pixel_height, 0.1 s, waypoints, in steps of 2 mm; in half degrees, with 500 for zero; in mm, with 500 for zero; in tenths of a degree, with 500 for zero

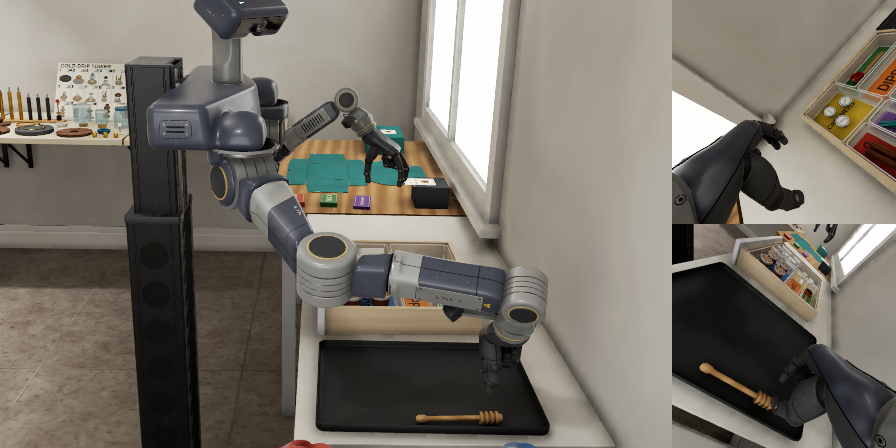R 278 672 1125, 0 100 -4, 1 4 100, 12, tips 15 27 124, 16 65 125, 6 43 73, -10 40 65, -22 39 59. L 143 549 1949, 0 100 0, -97 0 24, 70, tips 15 -4 124, 24 -89 126, 6 -89 125, -10 -40 66, -21 -39 60. Base. Camera 1531, 1 33 94, 100 -2 0

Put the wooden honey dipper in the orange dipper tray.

R489384428496497500504t500499500i499504500m500500501r500500501l500500501 L384179491500500500501t500500500i500500500m500500500r500500500l500500500 B499500500
